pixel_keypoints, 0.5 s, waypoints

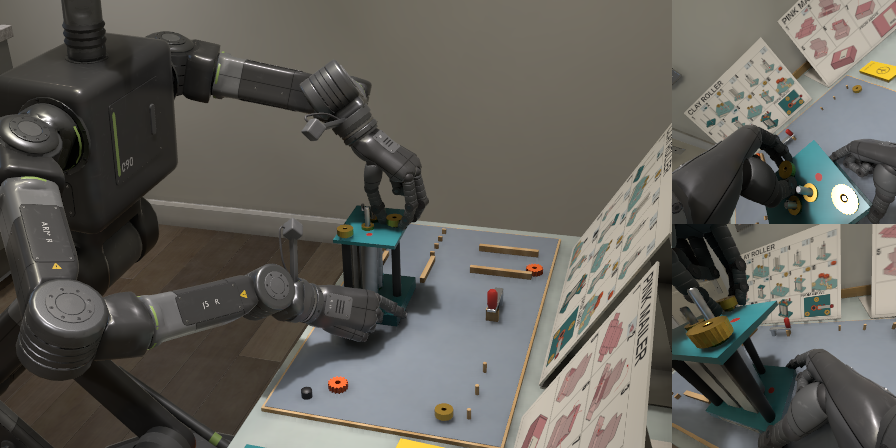R 51 138 1493, 28 24 93, 95 9 -30, 67, tips 16 -8 124, 16 102 125, 6 45 63, -10 43 56, -22 42 51. L 90 -10 1464, 6 89 45, -91 -14 39, 19, tips 15 -30 124, 24 -65 125, 6 -64 125, -10 -40 65, -21 -39 59. Base. Camera 821, -6 -89 -45

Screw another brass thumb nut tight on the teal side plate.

R511610501510624499553632502t500525503i500475504m500499501r500500500l501499500 L556383500558484502559494498t500489496i499507498m500505498r500500494l501500495 B500500500
